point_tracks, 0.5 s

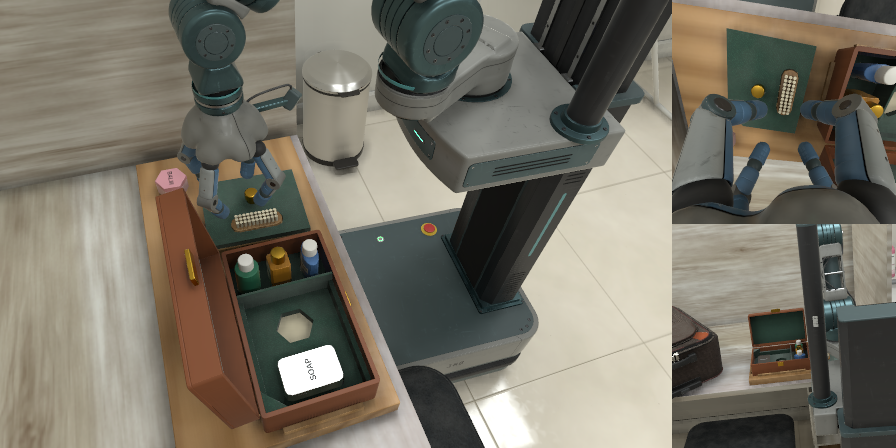R -150 -53 766, -4 62 78, -33 73 -60, 62, tips 0 -41 157, 41 0 157, 0 41 158, -41 0 157. Base. Camera 698, 5 -63 -78
0: (222.9, 124.8, 0.673)
1: (245.5, 168.9, 0.791)
2: (220.7, 207.3, 0.742)
3: (0.000, -0.041, 0.157)
4: (0.041, 0.000, 0.157)
5: (0.000, 0.041, 0.158)
6: (-0.041, 0.000, 0.157)
base: (0.000, 0.000, 0.000)

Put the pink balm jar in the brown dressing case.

0: (162.5, 99.8, 0.721)
1: (193.8, 146.0, 0.838)
2: (162.7, 178.9, 0.789)
